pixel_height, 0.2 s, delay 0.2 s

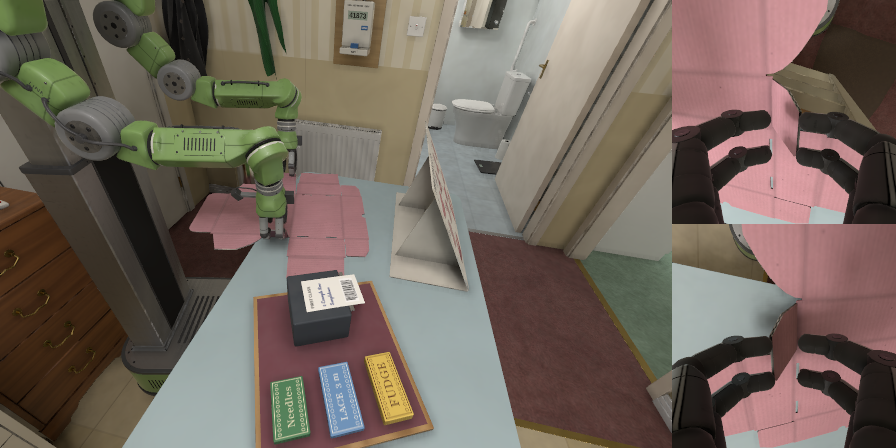R -129 496 619, 0 97 23, -3 -23 97, 21, tips 18 -17 128, 18 20 131, -18 20 131, -18 -16 128. L -136 496 909, 1 97 -23, -2 23 97, 22, tips 18 19 128, 18 -19 130, -18 -19 130, -18 19 128. Base. Camera 553, 4 61 79, 100 -6 0

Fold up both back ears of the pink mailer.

R278213068505500501499t500500502m500500500r500499502 L285179067495500501492t500497501i500505499m500505499r500494499
